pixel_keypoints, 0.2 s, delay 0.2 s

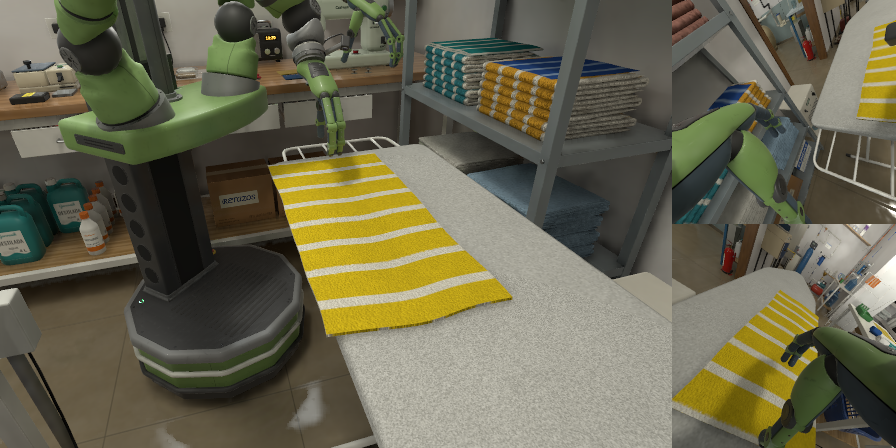R -18 -172 861, 4 87 49, 27 46 -85, 100, tips 15 -17 143, 23 98 144, 6 98 144. L 82 -417 1066, 3 86 51, -87 -22 43, 118, tips 15 27 141, 23 -110 144, 6 -110 144. Camera 1236, -3 -86 -51

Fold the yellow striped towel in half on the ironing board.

R487283514482358517496386515i500500500m500500500 L531175500507252500556256500
